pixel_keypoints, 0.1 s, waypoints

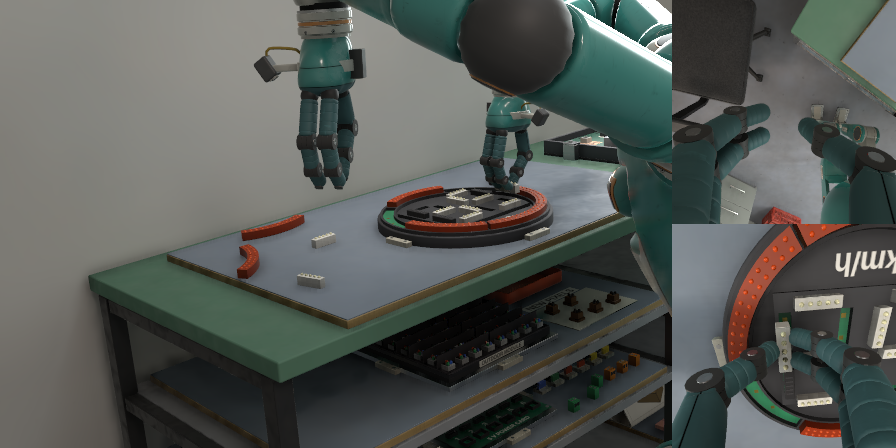R 298 -76 1594, 3 97 24, -78 17 -60, 6, tips 0 -12 145, 12 12 147, -12 12 146. L -1 -59 1025, 7 97 23, 35 -24 91, 24, tips 0 21 145, 12 -20 146, -12 -20 146. Base. Camera 463, -9 -96 -27

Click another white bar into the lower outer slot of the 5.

R672333499674434497666436500t500515493i500488495m500488495 L491257500506413502490425498t500500500i500500500m500500500 B500500500
